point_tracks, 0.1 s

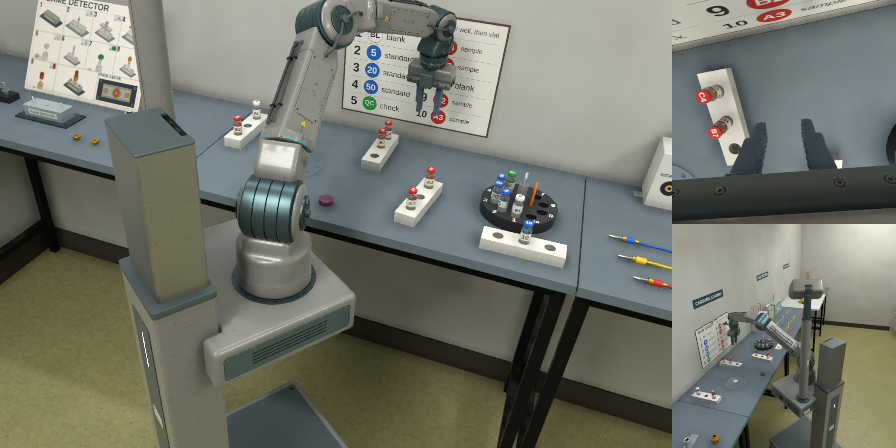R 236 -297 1563, -1 77 64, 89 29 -34, 35. Base. Camera 1651, 5 -82 -57
0: (431.8, 63.8, 1.486)
1: (416.8, 105.0, 1.572)
2: (436.8, 109.8, 1.554)
base: (0.000, 0.000, 0.000)

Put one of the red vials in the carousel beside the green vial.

0: (409.0, 60.4, 1.525)
1: (396.1, 100.3, 1.613)
2: (415.4, 104.9, 1.595)
